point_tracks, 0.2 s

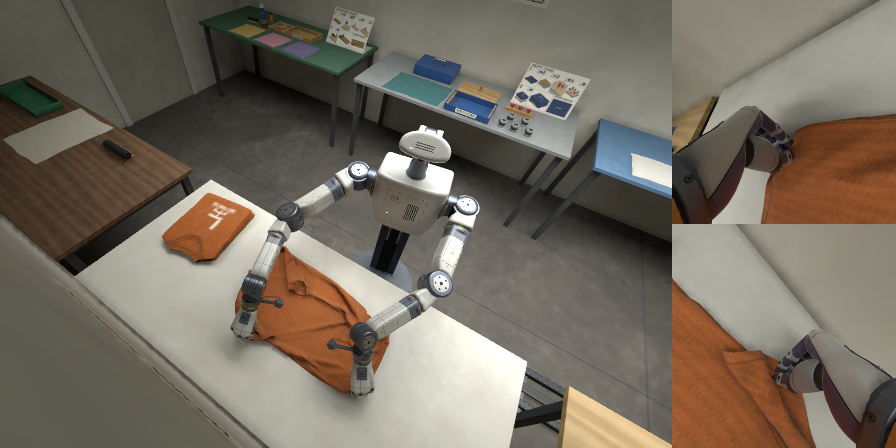R -323 417 1139, -10 62 78, -31 72 -62, 0, tips 15 38 126, 22 51 126, 3 51 126, -13 49 122, -28 50 110. L 67 568 1051, -2 65 76, 1 -76 66, 2, tips 14 -35 125, 22 -53 126, 4 -50 126, -12 -48 122, -27 -53 109. Base. Camera 1183, 7 -63 -77
0: (245.3, 322.1, 1.045)
1: (250.6, 331.3, 1.145)
2: (248.0, 336.3, 1.132)
3: (0.015, 0.038, 0.126)
4: (0.022, 0.051, 0.126)
5: (0.003, 0.051, 0.126)
6: (-0.013, 0.049, 0.122)
7: (-0.028, 0.050, 0.110)
10: (357.0, 377.1, 0.960)
11: (354.3, 383.0, 1.058)
12: (354.5, 389.9, 1.044)
13: (0.014, -0.035, 0.125)
14: (0.022, -0.053, 0.126)
15: (0.004, -0.050, 0.126)
16: (-0.012, -0.048, 0.122)
17: (-0.027, -0.053, 0.109)
base: (0.000, 0.000, 0.000)

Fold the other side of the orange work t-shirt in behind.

0: (245.2, 322.6, 1.049)
1: (250.6, 331.5, 1.148)
2: (248.0, 336.5, 1.136)
3: (0.019, 0.070, 0.111)
4: (0.019, 0.033, 0.118)
5: (0.005, 0.042, 0.121)
6: (-0.013, 0.047, 0.122)
7: (-0.028, 0.048, 0.109)
10: (356.5, 377.3, 0.965)
11: (354.0, 383.1, 1.062)
12: (354.1, 389.5, 1.049)
13: (0.016, -0.047, 0.122)
14: (0.021, -0.044, 0.123)
15: (0.004, -0.045, 0.125)
17: (-0.027, -0.049, 0.109)
